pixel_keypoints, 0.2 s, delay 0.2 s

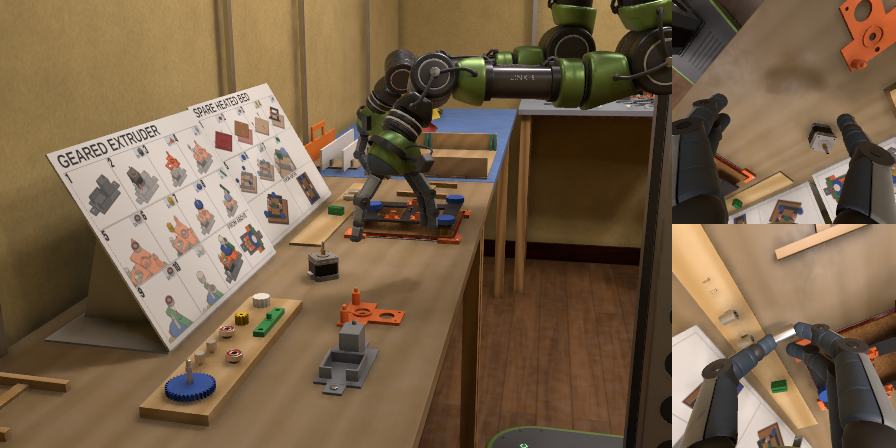R 94 -115 1713, 6 96 26, 82 10 -56, 12, tips 0 -16 144, 12 19 147, -12 9 144. L 93 2 1223, 2 96 28, -87 16 -47, 122, tips 0 70 146, 12 -69 147, -12 -69 147. Base. Camera 444, -2 -96 -28

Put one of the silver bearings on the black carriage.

R569355434566439433575440436t500507497i500489496m500500500 L557391500520511501591491499t500500500i500499500m500499500 B500500500
